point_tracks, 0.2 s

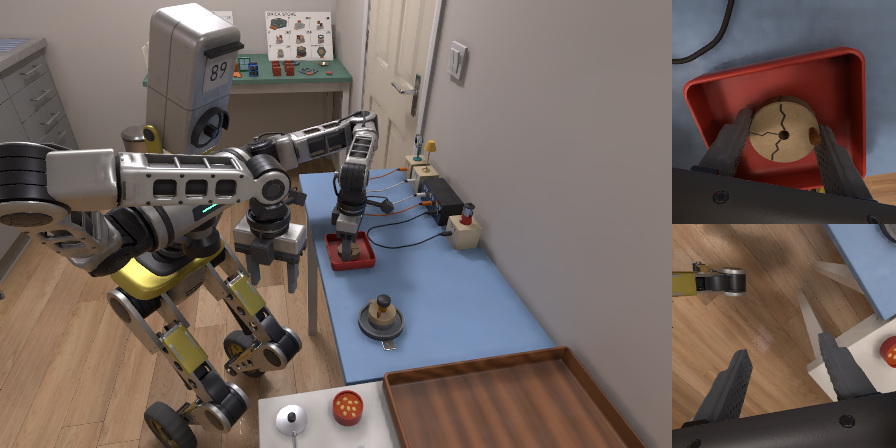R -112 103 720, -3 81 59, 97 17 -19, 60. L 33 63 1018, -3 81 58, -24 56 -79, 55. Base. Camera 663, 3 -81 -58
0: (268.7, 226.4, 0.649)
1: (252.4, 275.7, 0.727)
2: (293.9, 284.6, 0.712)
10: (350.5, 208.7, 0.948)
11: (344.6, 257.2, 0.989)
12: (350.9, 239.2, 1.048)
base: (0.000, 0.000, 0.000)

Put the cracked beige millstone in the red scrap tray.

0: (268.6, 226.3, 0.649)
1: (252.3, 275.6, 0.727)
2: (293.8, 284.5, 0.712)
10: (350.5, 208.7, 0.948)
11: (344.0, 259.1, 0.983)
12: (351.5, 237.5, 1.054)
